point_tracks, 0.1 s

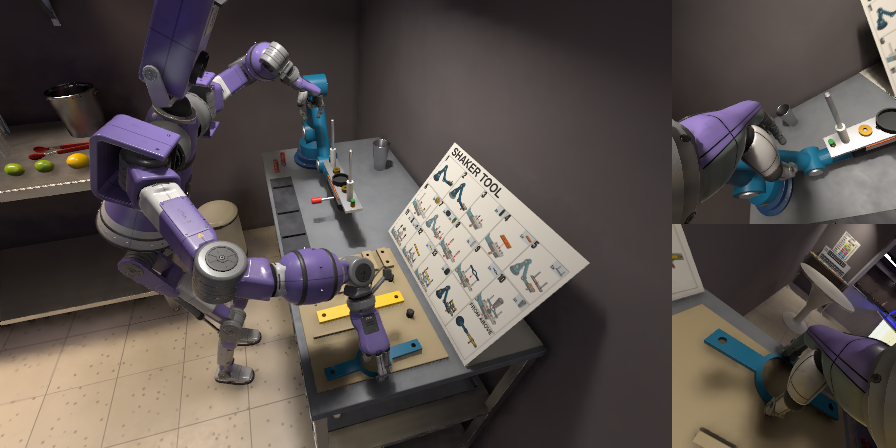R 93 316 811, 2 77 63, 30 60 -74, 78, tips 15 1 125, 23 94 127, 6 94 125, -10 43 56. L -85 -378 1184, 1 76 66, -91 28 -31, 20, tips 15 -23 124, 15 -71 126, 6 -43 74, -10 -41 66. Base. Camera 796, -1 -76 -65
0: (376.7, 326.0, 0.735)
1: (366.2, 337.8, 0.847)
2: (382.1, 374.1, 0.775)
3: (0.015, 0.001, 0.125)
4: (0.023, 0.094, 0.127)
5: (0.006, 0.094, 0.125)
6: (-0.010, 0.043, 0.056)
10: (308.8, 79.2, 1.105)
11: (305.4, 115.7, 1.178)
12: (316.0, 113.7, 1.190)
13: (0.015, -0.023, 0.124)
14: (0.015, -0.071, 0.126)
15: (0.006, -0.043, 0.074)
16: (-0.010, -0.041, 0.066)
base: (0.000, 0.000, 0.000)

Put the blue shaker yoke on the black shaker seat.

0: (376.8, 324.9, 0.732)
1: (367.4, 339.4, 0.839)
2: (380.9, 370.3, 0.777)
3: (0.016, 0.039, 0.121)
4: (0.022, 0.083, 0.129)
5: (0.006, 0.072, 0.122)
6: (-0.010, 0.042, 0.056)
16: (-0.010, -0.041, 0.065)
